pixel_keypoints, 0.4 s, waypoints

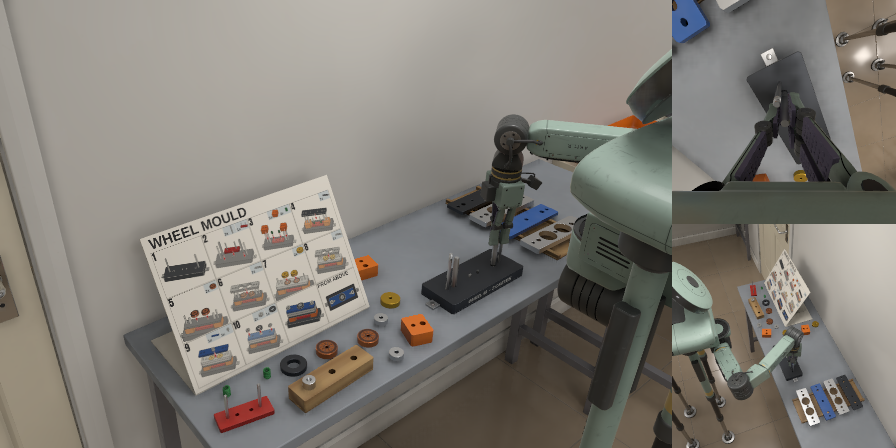R 366 26 1461, 0 86 51, 24 49 -84, 9. Base. Camera 865, 0 -86 -50

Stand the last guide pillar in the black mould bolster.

R666451503656518500661524506
